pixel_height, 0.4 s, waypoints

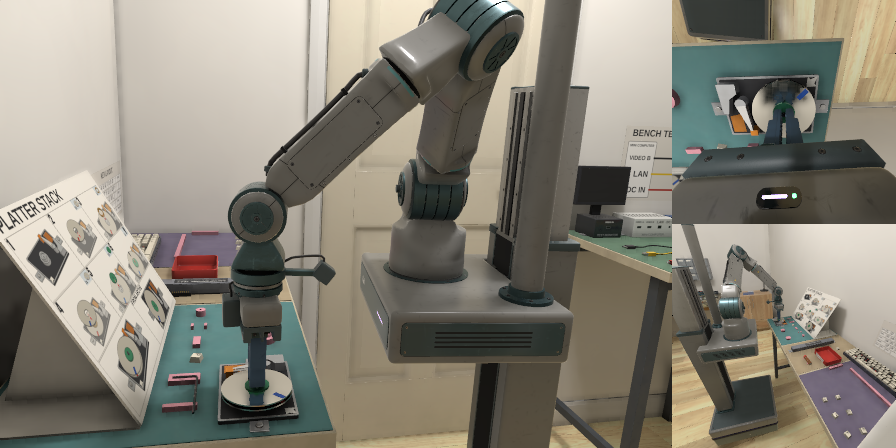R -93 352 635, -1 100 0, 26 0 -97, 5. Base. Camera 391, 1 22 98, 100 -4 0

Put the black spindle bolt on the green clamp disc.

R256373040500480500515 B500500500
